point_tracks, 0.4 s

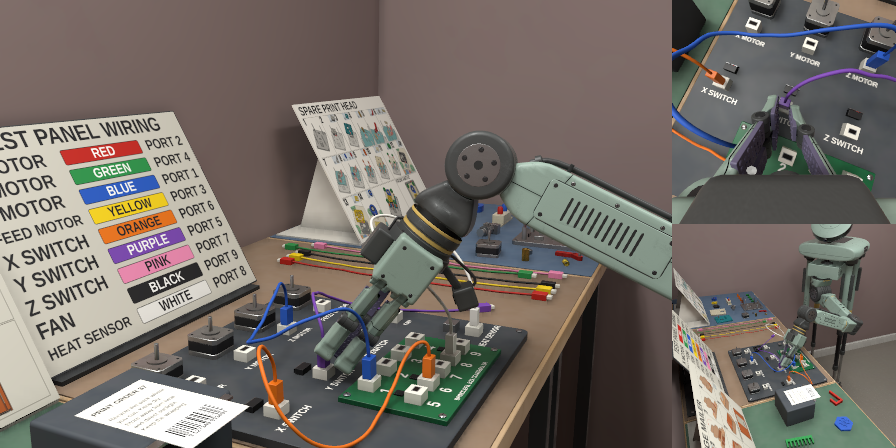R 6 133 803, -58 78 23, 10 -21 97, 12. Base. Camera 1199, 0 -98 -22
0: (406.6, 260.3, 0.775)
1: (338.9, 351.2, 0.787)
2: (341.7, 339.9, 0.819)
base: (0.000, 0.000, 0.000)

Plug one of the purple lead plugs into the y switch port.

0: (406.5, 261.2, 0.775)
1: (338.1, 354.8, 0.780)
2: (342.3, 338.2, 0.827)
